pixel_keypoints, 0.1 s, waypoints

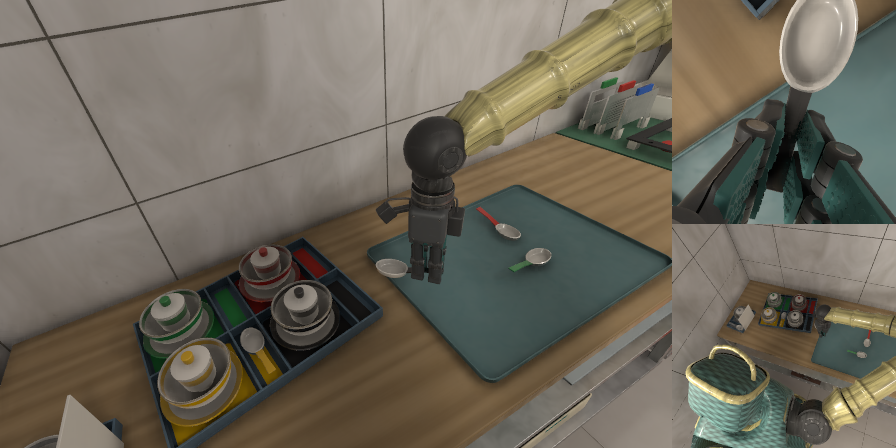R 163 79 624, 11 80 59, 39 -58 71, 12. Base. Camera 559, -11 -80 -59

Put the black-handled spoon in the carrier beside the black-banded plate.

R582485504578572511582561497 B500500500
